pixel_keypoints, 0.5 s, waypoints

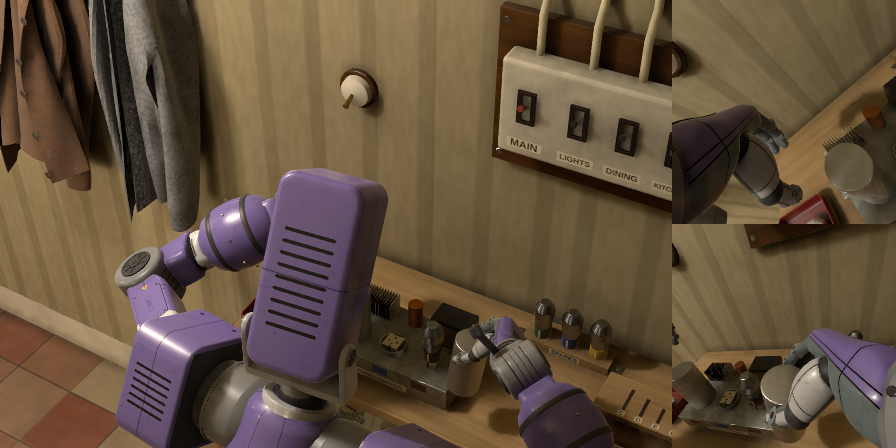R 224 204 1866, -54 29 79, 60 -53 60, 50, tips 15 14 124, 21 77 125, 4 79 125, -13 75 121. L -5 52 2031, -7 68 73, -54 59 -61, 54, tips 15 -13 124, 21 -82 126, 4 -81 125, -13 -82 122. Base. Camera 2335, -4 -77 -64

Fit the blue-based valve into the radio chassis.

R680658500624696502641667497t502535491i499480496m501488497r501496499 L590469493592570482611528486t500500500i500500500m500500500r500500500 B500500500
